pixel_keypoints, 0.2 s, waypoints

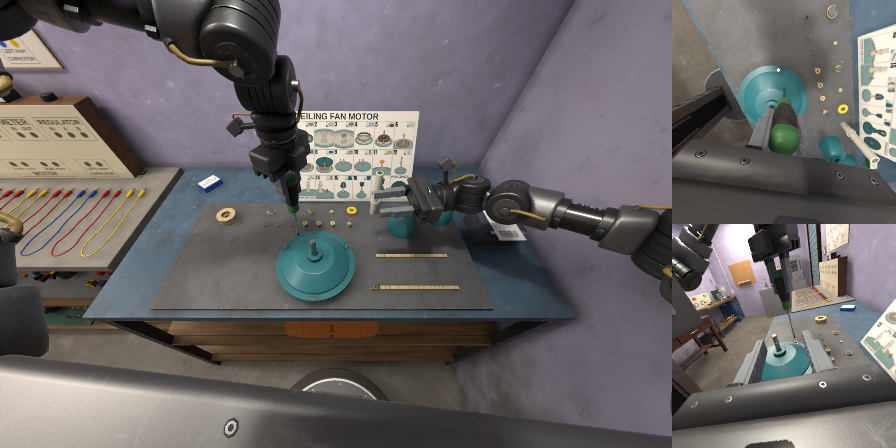R 107 -48 524, -99 11 -1, -9 -76 64, 50. L -99 -69 486, 0 64 77, 52 -66 55, 29. Base. Head 6 50. Camera 587, 0 -64 -77

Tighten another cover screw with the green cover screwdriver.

R595460501548484500541453500 L429377508443447491441457520 B500500500
